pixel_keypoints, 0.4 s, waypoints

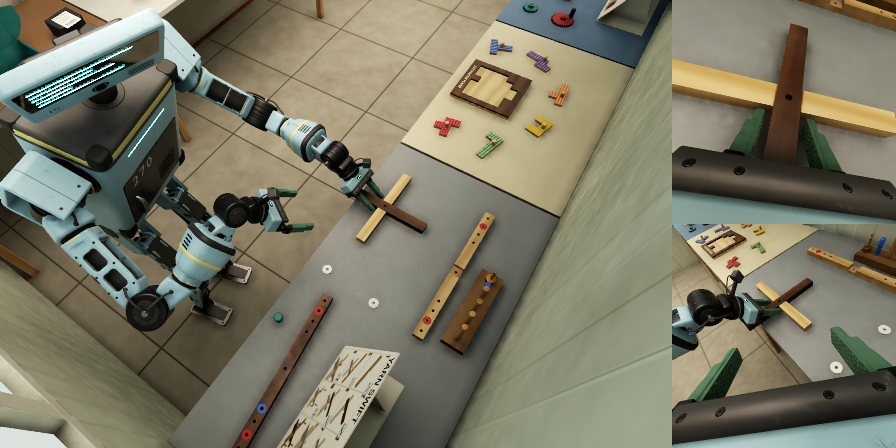R -98 -39 1207, 77 -3 64, 42 77 -47, 110. L 132 -75 1455, 66 69 30, -57 71 -41, 48. Base. Camera 1240, -4 -50 -86

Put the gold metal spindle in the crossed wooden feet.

R426478500 L509393481522447476537431473 B500500500
